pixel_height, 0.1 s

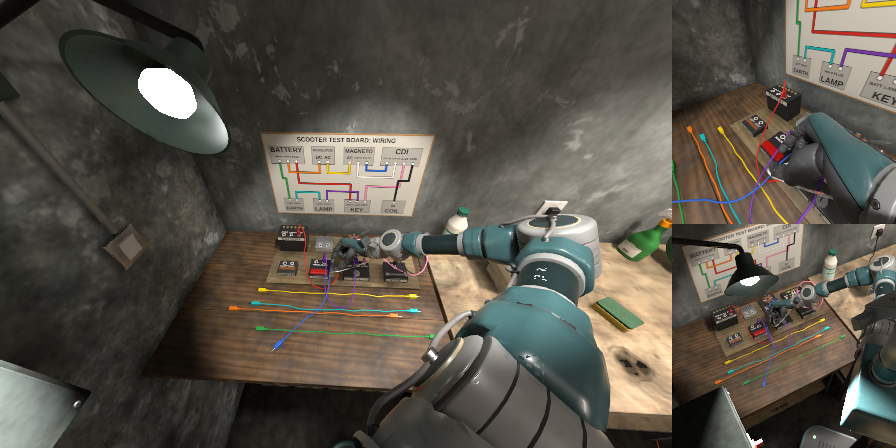R -4 596 472, -57 79 -22, -44 -7 90, 9, tips 19 28 125, 16 61 125, 6 43 74, -10 41 66, -21 39 60. Base. Camera 717, 0 66 75, 100 0 0

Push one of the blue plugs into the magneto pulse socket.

R334264120498500501512t510488501i500500500m500500499r500500500l500500499 B500500500
